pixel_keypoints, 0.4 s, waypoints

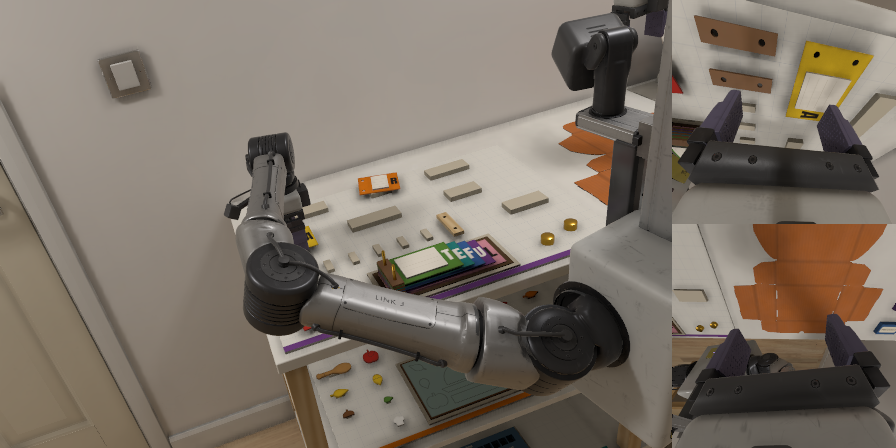R 604 -377 1179, 16 83 53, 86 -38 33, 94. L -87 18 1153, 17 83 53, -29 -47 83, 94. Base. Camera 684, -16 -83 -53

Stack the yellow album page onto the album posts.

R804134500 L419436539428492536439533539 B500500500
